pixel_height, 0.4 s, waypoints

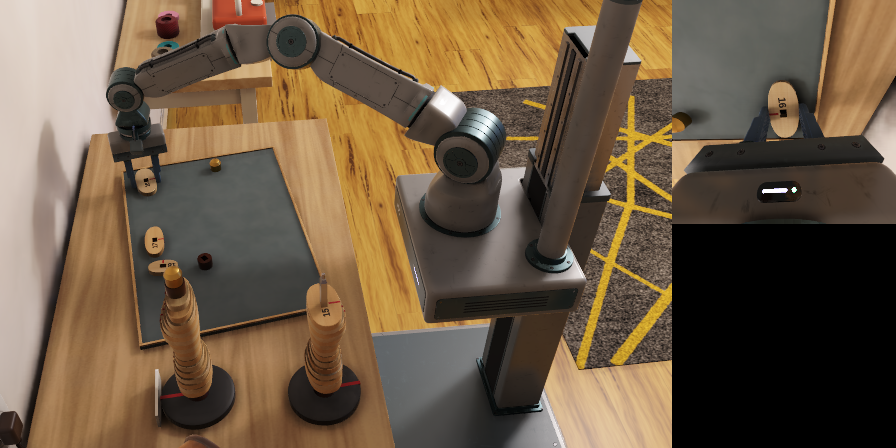R -411 990 1230, -1 100 -1, -94 -1 -35, 41. Base. Camera 1014, 0 67 74, 100 -1 0

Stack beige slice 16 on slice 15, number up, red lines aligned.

R144162074500500500496 B500500500
